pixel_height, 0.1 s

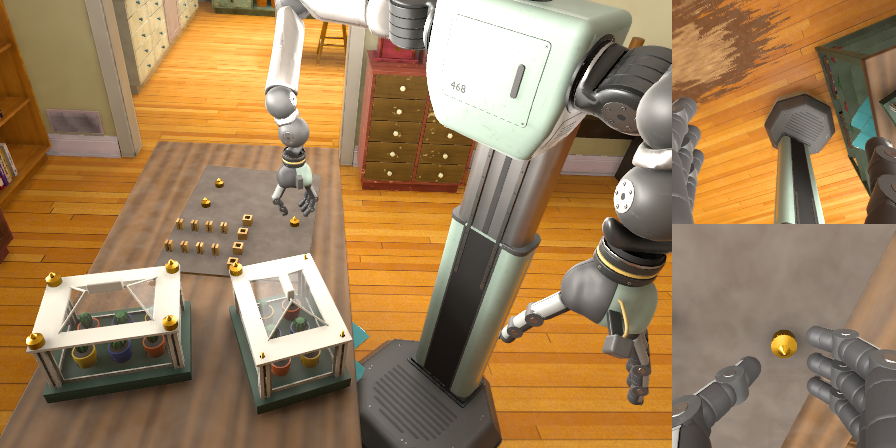R -64 783 1065, 2 100 1, 93 -2 35, 36, tips 0 -28 145, 23 26 147, 0 26 147, -23 26 146. L 320 469 365, 1 100 0, -91 0 41, 126, tips 0 76 145, 23 -74 147, 0 -74 147, -23 -74 147. Base. Camera 847, 4 61 79, 100 -6 0

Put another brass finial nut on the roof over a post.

R293209058499499501499t500500500i500500500m500500500r500500501 L570354378 B500500500
